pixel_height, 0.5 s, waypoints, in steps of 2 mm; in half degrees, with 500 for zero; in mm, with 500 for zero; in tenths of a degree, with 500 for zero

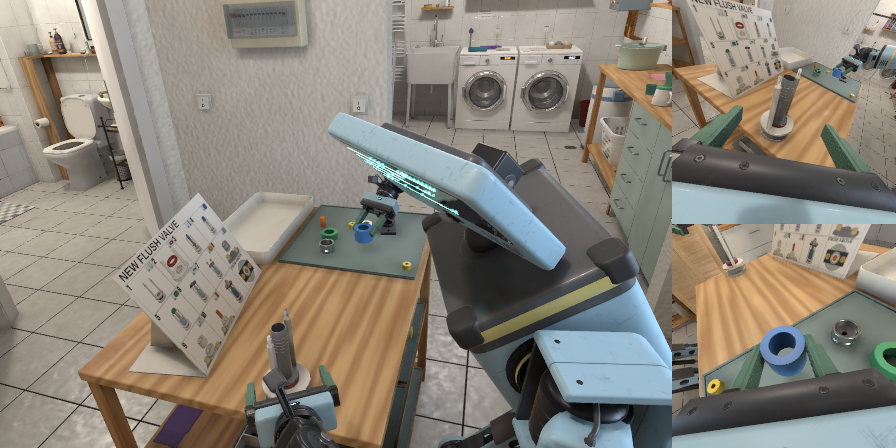R 51 658 1203, -56 50 -67, -77 0 64, 54. L -112 575 534, -23 30 93, 97 -2 25, 110. Base. Camera 1553, -3 47 88, 100 6 0

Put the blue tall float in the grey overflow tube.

R344237481499476500489 L287382489 B500500500
